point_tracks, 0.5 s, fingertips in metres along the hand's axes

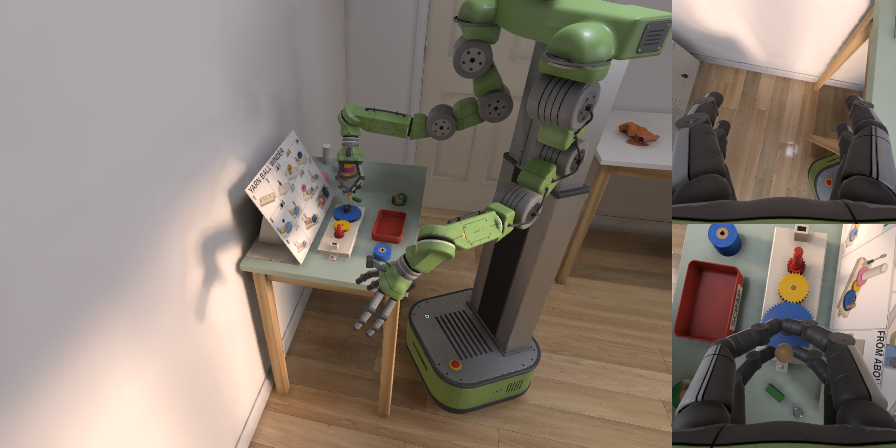R 46 -122 1473, -2 100 9, -100 -3 8, 0, tips 19 -8 143, 18 5 142, -18 17 146, -18 -17 146. L 71 199 1029, -57 63 53, 8 -60 80, 126, tips 18 74 147, 18 -74 147, -18 -74 147, -18 74 147. Base. Camera 902, -3 -80 -60
0: (349.1, 154.1, 1.463)
1: (351.0, 188.6, 1.473)
2: (345.4, 188.4, 1.474)
3 thumb: (0.019, -0.008, 0.143)
4 index: (0.018, 0.005, 0.142)
5 middle: (-0.018, 0.017, 0.146)
6 ring: (-0.018, -0.017, 0.146)
10: (395.3, 276.6, 0.965)
11: (364.5, 282.6, 1.087)
12: (362.8, 327.6, 0.971)
13 thumb: (0.018, 0.074, 0.147)
14 index: (0.018, -0.074, 0.147)
15 middle: (-0.018, -0.074, 0.147)
16 ring: (-0.018, 0.074, 0.147)
base: (0.000, 0.000, 0.000)

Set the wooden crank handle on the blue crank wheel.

0: (348.7, 160.8, 1.481)
1: (351.7, 194.8, 1.487)
2: (344.5, 194.7, 1.489)
3 thumb: (0.019, -0.011, 0.144)
4 index: (0.018, 0.008, 0.143)
5 middle: (-0.018, 0.006, 0.142)
6 ring: (-0.018, -0.008, 0.142)
10: (395.3, 276.6, 0.965)
11: (364.5, 282.6, 1.087)
12: (362.8, 327.5, 0.971)
15 middle: (-0.018, -0.073, 0.147)
